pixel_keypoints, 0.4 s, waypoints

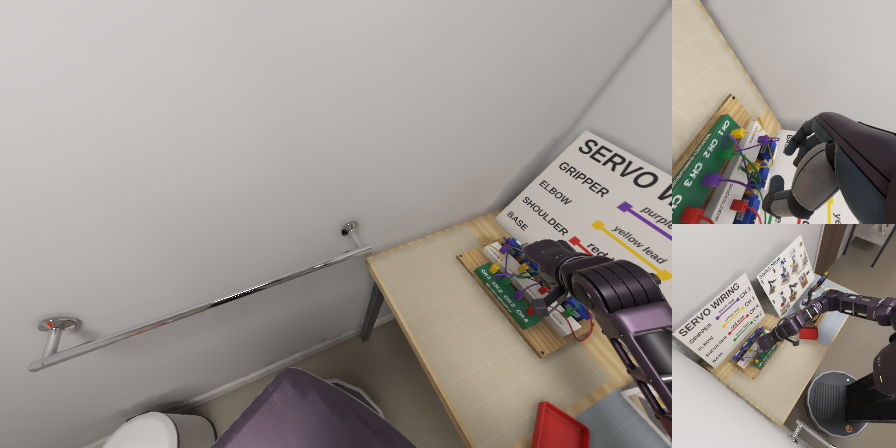R 421 95 518, 48 47 75, -16 -79 59, 15, tips 14 20 91, 14 59 91, 5 37 63, -8 33 56, -18 33 50. Base. Camera 1430, 0 -63 -78

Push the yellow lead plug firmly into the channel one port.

R698527543692569546684552536t500505500i500495500m500500500r500500500l500500500 B500500500
